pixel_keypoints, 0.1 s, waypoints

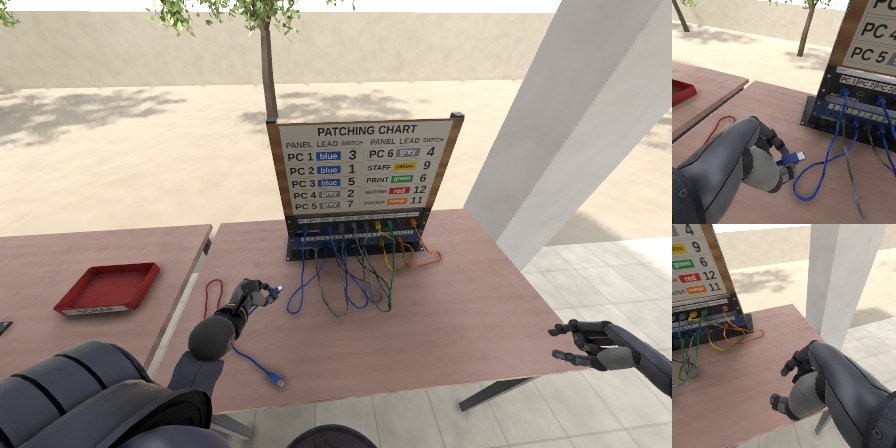R 446 238 448, -57 37 74, 47 -59 66, 17, tips 15 24 124, 15 70 125, 6 43 74, -10 40 66, -21 39 60. L -177 190 616, 52 27 81, 64 51 -57, 5, tips 16 -33 123, 16 -61 124, 7 -45 63, -10 -43 56, -22 -42 51. Base. Head 20 42. Camera 1471, 0 -74 -67

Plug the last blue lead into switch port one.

R817679500722687505719665496t500500500i500500500m501499500r500500500l500500500 L409584539441583558437580545t500496499i500504499m500500500r500500500l500500500 B500500500 E499500
